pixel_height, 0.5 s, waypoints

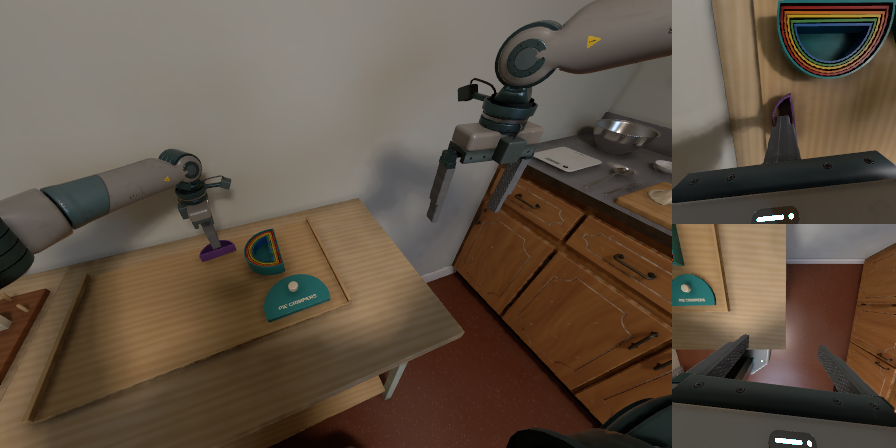R 258 309 397, 0 100 0, 97 0 23, 128. L -364 545 532, 0 100 0, 49 0 -87, 0. Base. Camera 591, 0 66 75, 100 0 0

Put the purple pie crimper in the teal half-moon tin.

R464208282500500500500 L216246030500500500514 B500500500
